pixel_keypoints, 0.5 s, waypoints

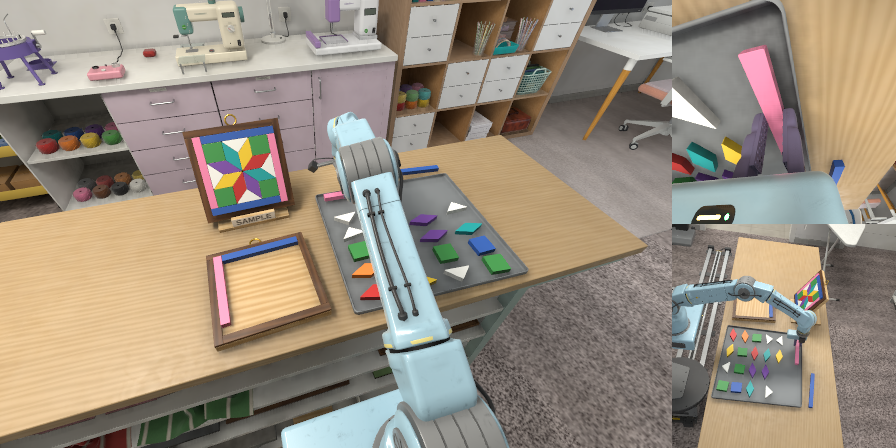R 25 -107 973, 0 71 71, -25 -68 68, 18. Base. Head -17 45. Camera 1506, 0 -71 -71

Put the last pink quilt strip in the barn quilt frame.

R502389409505448421499440414 B500500500
